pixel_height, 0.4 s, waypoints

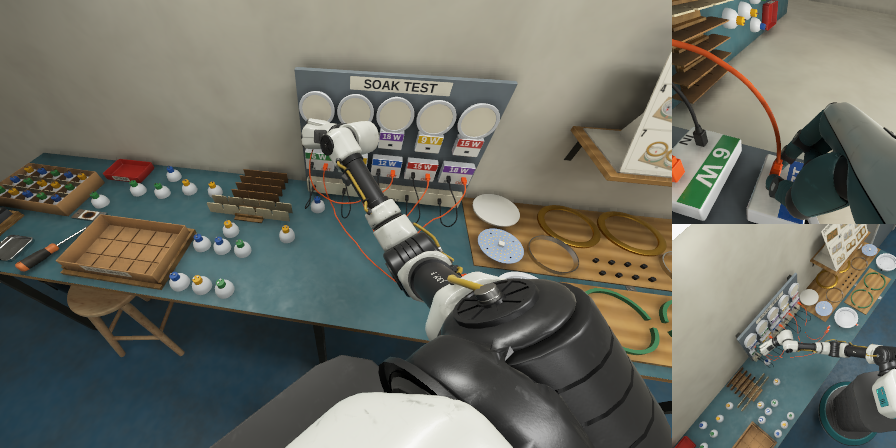R -58 464 722, -4 51 86, -100 -6 -1, 0, tips 17 37 123, 16 59 127, 7 45 63, -10 43 56, -21 42 51. Base. Head -36 50. Camera 717, 0 76 65, 100 0 0

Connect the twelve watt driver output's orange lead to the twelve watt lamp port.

R316139251501500500499t501528488i506465483m500500500r500500500l500500500 B500500500
